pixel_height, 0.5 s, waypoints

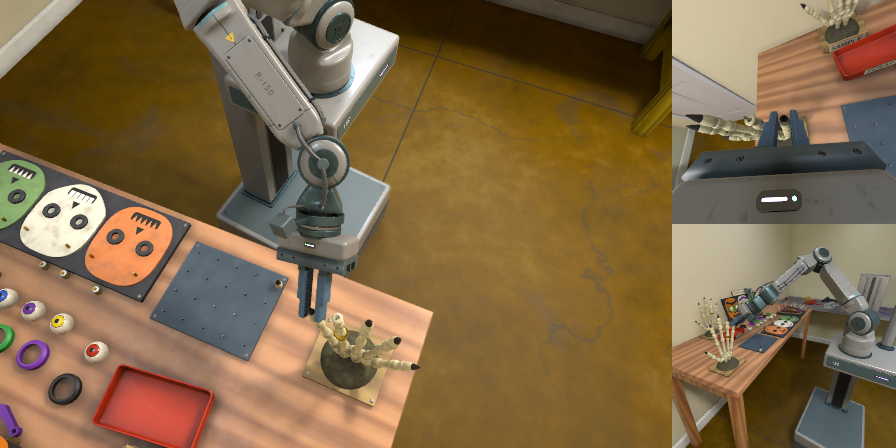R -13 675 217, -6 65 -75, -88 32 35, 16. Base. Camera 871, 3 88 48, 100 -3 0

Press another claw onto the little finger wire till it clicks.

R312307194502499499503 B500500502
